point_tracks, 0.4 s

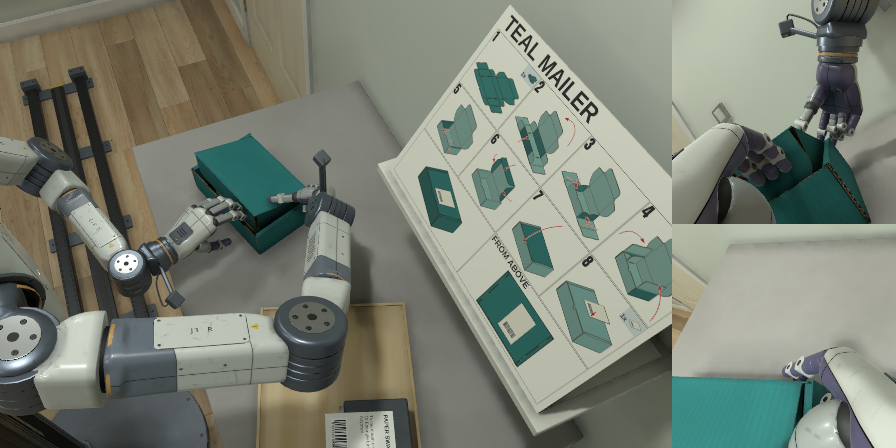R -89 -60 1257, -75 -7 66, 66 -18 73, 96, tips 16 -13 123, 24 105 125, 6 106 125, -10 40 67, -21 39 60. L -211 10 1224, 57 -5 82, -49 78 39, 54, tips 15 -12 124, 21 -80 125, 4 -81 125, -13 -82 122, -27 -84 110. Base. Camera 1096, 0 -55 -83
0: (335.5, 196.6, 1.178)
1: (272.6, 198.6, 1.215)
2: (311.8, 190.3, 1.299)
3: (0.016, -0.013, 0.123)
4: (0.024, 0.105, 0.125)
5: (0.006, 0.106, 0.125)
6: (-0.010, 0.040, 0.067)
7: (-0.021, 0.039, 0.060)
10: (186.9, 231.5, 1.125)
11: (224.7, 241.7, 1.238)
12: (239.8, 213.8, 1.210)
13: (0.015, -0.012, 0.124)
14: (0.021, -0.080, 0.125)
15: (0.004, -0.081, 0.125)
16: (-0.013, -0.082, 0.122)
17: (-0.027, -0.084, 0.110)
base: (0.000, 0.000, 0.000)

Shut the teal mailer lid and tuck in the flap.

0: (331.6, 199.9, 1.176)
1: (270.0, 202.9, 1.219)
2: (310.4, 191.4, 1.299)
3: (0.014, -0.012, 0.123)
5: (0.005, 0.098, 0.126)
6: (-0.011, 0.040, 0.067)
10: (188.3, 234.2, 1.134)
11: (224.1, 245.4, 1.247)
12: (240.1, 217.1, 1.220)
14: (0.021, -0.083, 0.125)
15: (0.003, -0.082, 0.125)
16: (-0.013, -0.081, 0.122)
17: (-0.027, -0.083, 0.110)
